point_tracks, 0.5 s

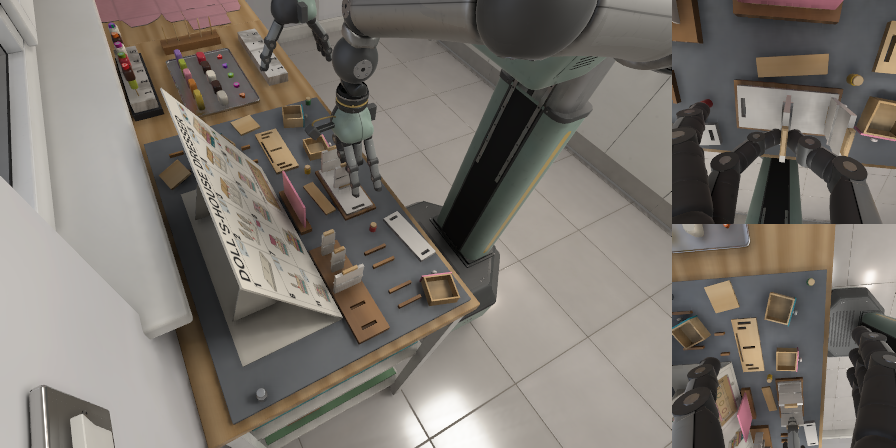R -92 -380 844, -4 58 81, 89 -36 30, 126, tips 0 -75 145, 23 74 147, 0 74 147, -23 74 147. L 24 -130 801, -3 62 79, -46 -71 54, 1, tips 0 10 144, 23 -79 145, 0 -8 146, -23 -89 140. Base. Camera 1471, 5 -58 -81
0: (291.7, -1.2, 0.746)
1: (264.2, 62.8, 0.822)
2: (323.4, 48.6, 0.865)
3: (0.000, -0.075, 0.145)
4: (0.023, 0.074, 0.147)
5: (0.000, 0.074, 0.147)
6: (-0.023, 0.074, 0.147)
10: (349.7, 115.3, 0.707)
11: (344.0, 159.5, 0.807)
12: (348.6, 165.4, 0.796)
13: (0.000, 0.010, 0.144)
14: (0.023, -0.079, 0.145)
15: (0.000, -0.008, 0.146)
16: (-0.023, -0.089, 0.140)
base: (0.000, 0.000, 0.000)

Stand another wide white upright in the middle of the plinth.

0: (291.9, -1.4, 0.746)
1: (264.3, 62.6, 0.822)
2: (323.5, 48.3, 0.865)
10: (349.3, 114.3, 0.706)
11: (343.9, 159.0, 0.806)
12: (348.4, 164.8, 0.795)
13: (0.000, 0.002, 0.140)
14: (0.023, -0.078, 0.145)
15: (0.000, 0.007, 0.139)
